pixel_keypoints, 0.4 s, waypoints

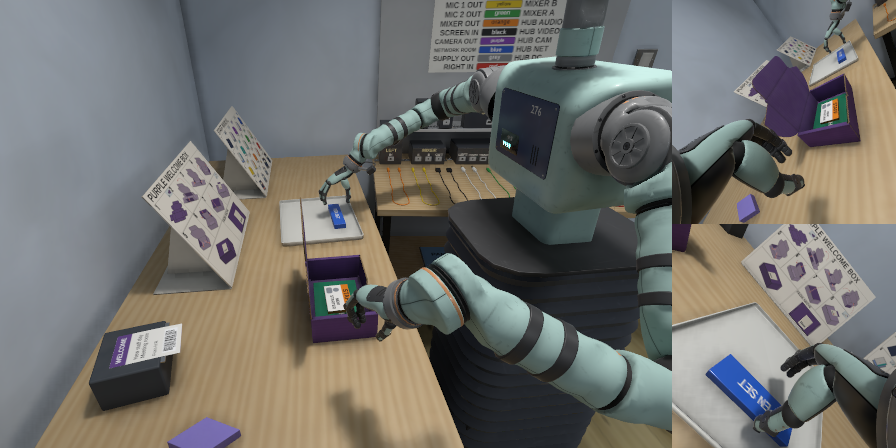R 1 -77 1222, -1 88 48, -99 7 -15, 63, tips 13 1 105, 18 76 105, 4 77 105. L 55 165 598, -6 77 63, 73 46 -50, 27, tips 12 -19 105, 17 -59 105, 4 -59 105. Base. Camera 590, -2 -88 -48

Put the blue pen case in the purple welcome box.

R500430517510480516489482517t500501499i500498500m500498500 L543576501546666498521638502t500500500i500500500m500500501 B500500500
